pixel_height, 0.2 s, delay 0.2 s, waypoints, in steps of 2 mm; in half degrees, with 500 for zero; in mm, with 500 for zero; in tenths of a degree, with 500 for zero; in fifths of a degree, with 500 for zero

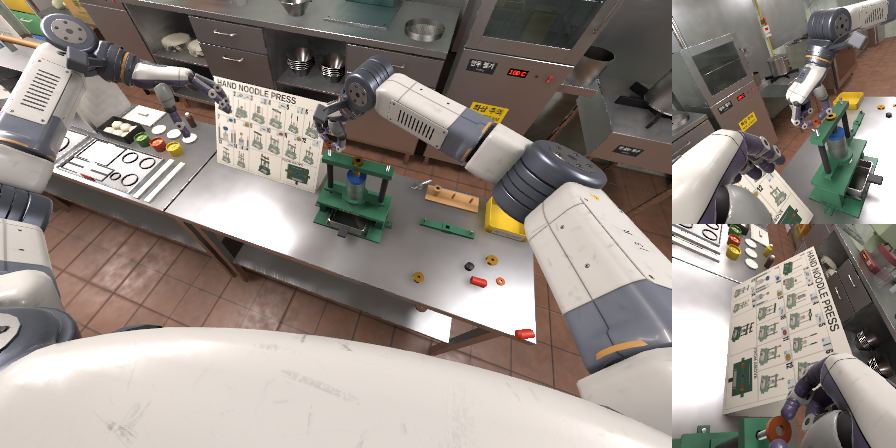R -16 456 530, 0 100 -1, -64 1 77, 11, tips 17 26 107, 18 59 108, 6 45 64, -10 42 57, -22 42 52. L -290 360 500, 39 90 -21, -84 26 -47, 90, tips 15 6 124, 20 -99 125, 4 -99 125, -12 -99 121, -28 -99 105. Base. Head 9 58. Camera 1504, 0 85 53, 100 0 0

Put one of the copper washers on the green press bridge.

R329146519499500499496t499501499i501495499m500500500r501499500l500500500 L205119571500499501501t500500500i500499500m500501500l500501500 B500500500 E500500
